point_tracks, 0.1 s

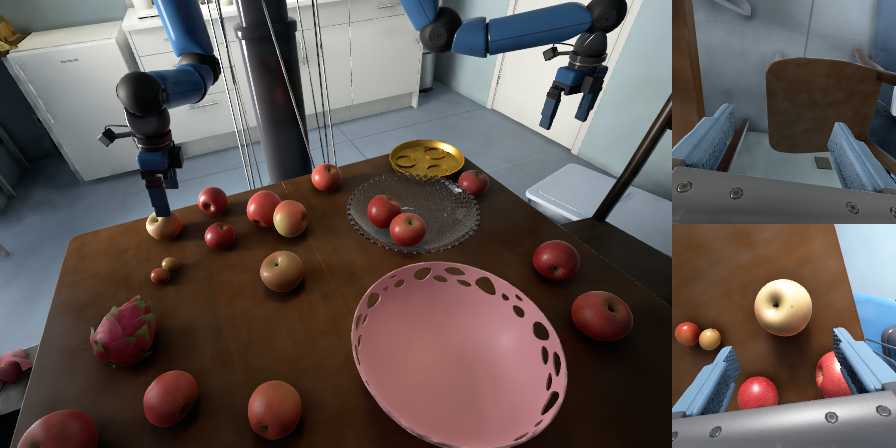R -367 -59 773, -10 77 63, -18 -63 75, 94. L 556 -255 866, 6 76 65, 95 -24 18, 94. Base. Camera 544, -6 -76 -65
0: (153.9, 145.5, 0.698)
1: (161.2, 211.6, 0.731)
2: (170.5, 181.4, 0.816)
10: (582.4, 66.8, 0.788)
11: (582.4, 113.9, 0.877)
12: (543.3, 122.5, 0.856)
base: (0.000, 0.000, 0.000)

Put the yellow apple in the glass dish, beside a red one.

0: (146.9, 152.6, 0.708)
1: (153.9, 217.5, 0.741)
2: (163.5, 187.1, 0.826)
10: (582.4, 66.9, 0.788)
11: (582.4, 114.0, 0.877)
12: (543.3, 122.5, 0.856)
